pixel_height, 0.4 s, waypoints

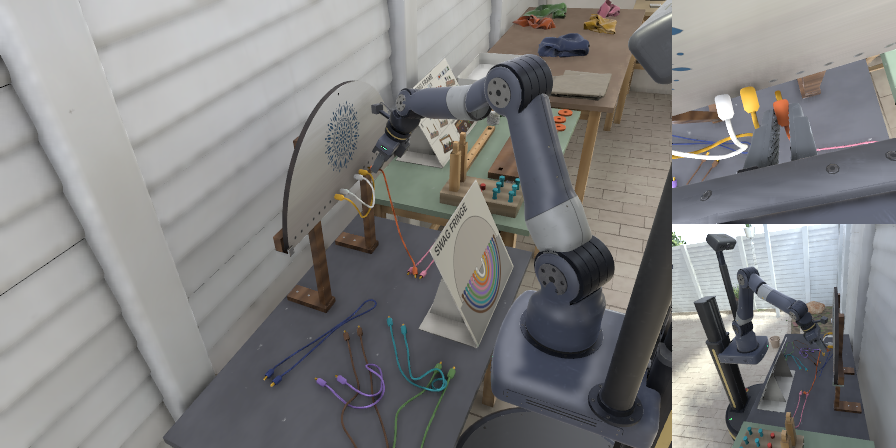R 41 698 1251, -43 87 25, 50 0 87, 13. Base. Camera 1040, -6 57 82, 99 10 0

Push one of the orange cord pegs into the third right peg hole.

R376165342499500499487 B500500500
